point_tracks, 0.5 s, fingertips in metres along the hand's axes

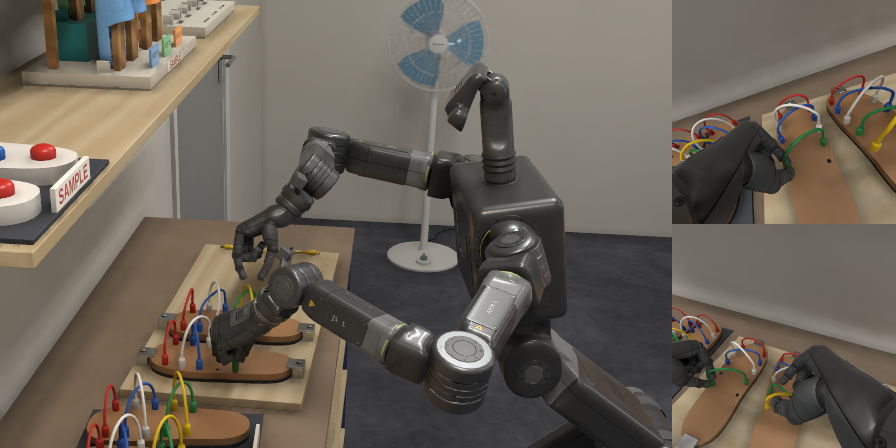R -158 93 1815, -7 99 -11, -99 -6 8, 9, tips 15 30 124, 15 64 126, 6 43 74, -10 40 66, -21 39 60. L -178 232 1691, -4 75 66, 100 2 5, 0, tips 15 -38 125, 16 -55 126, 6 -43 71, -10 -41 63, -22 -39 57. Base. Camera 911, 3 -93 -37
0: (256.5, 209.3, 1.828)
1: (259.1, 272.7, 1.814)
2: (243.8, 271.7, 1.816)
3 thumb: (0.015, 0.030, 0.124)
4 index: (0.015, 0.064, 0.126)
5 middle: (0.006, 0.043, 0.074)
6 ring: (-0.010, 0.040, 0.066)
7 little: (-0.021, 0.039, 0.060)
10: (232.2, 308.2, 1.611)
11: (239.7, 355.1, 1.691)
12: (228.3, 355.0, 1.691)
13 thumb: (0.015, -0.038, 0.125)
14 index: (0.016, -0.055, 0.126)
15 middle: (0.006, -0.043, 0.071)
16 ring: (-0.010, -0.041, 0.063)
17 little: (-0.022, -0.039, 0.057)
base: (0.000, 0.000, 0.000)

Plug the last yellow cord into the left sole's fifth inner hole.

0: (256.3, 209.5, 1.828)
1: (259.0, 272.9, 1.814)
2: (243.8, 271.9, 1.816)
10: (232.8, 309.8, 1.612)
11: (243.3, 356.7, 1.692)
12: (226.2, 356.6, 1.691)
13 thumb: (0.014, -0.029, 0.124)
14 index: (0.015, -0.065, 0.125)
15 middle: (0.006, -0.043, 0.074)
16 ring: (-0.010, -0.041, 0.066)
17 little: (-0.021, -0.039, 0.059)
